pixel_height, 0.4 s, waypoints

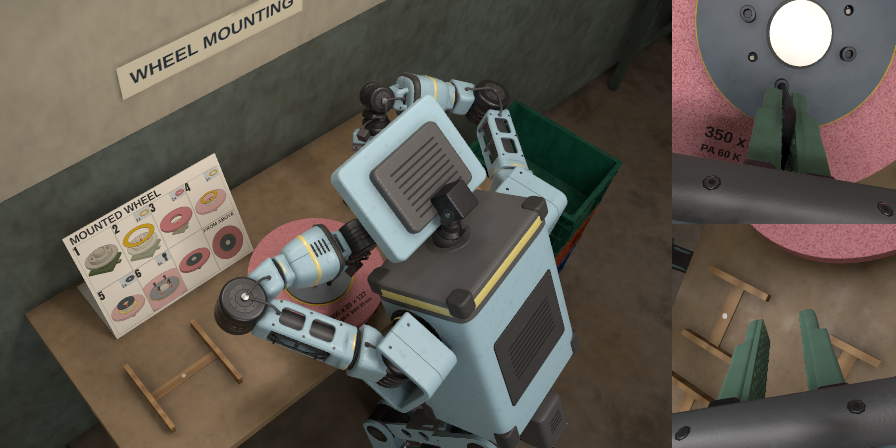R 197 1530 1253, 4 84 -54, -97 16 17, 24. L 94 1575 990, -20 96 17, 66 0 75, 6. Base. Camera 1733, 5 81 58, 100 -6 0

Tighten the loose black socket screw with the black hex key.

R373176203 L332270160500498499494 B500500500
